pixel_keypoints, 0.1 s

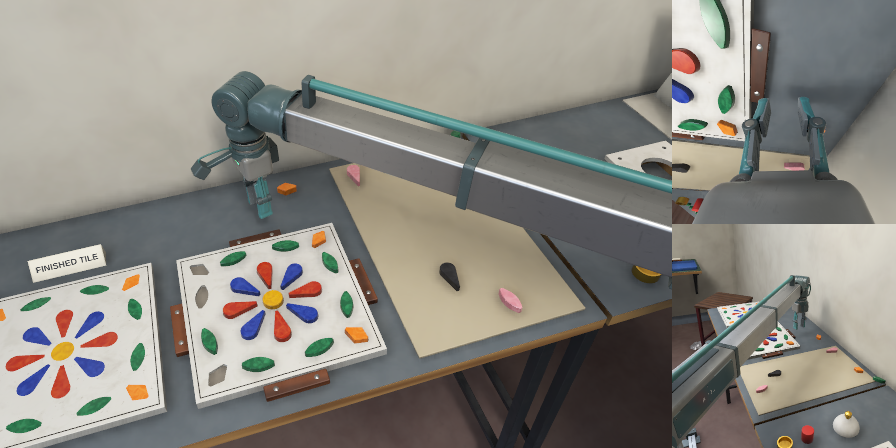R -146 -40 1075, 4 71 70, -51 -59 63, 36. Base. Camera 780, -4 -71 -70

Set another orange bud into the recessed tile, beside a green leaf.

R432364545445450542433427541
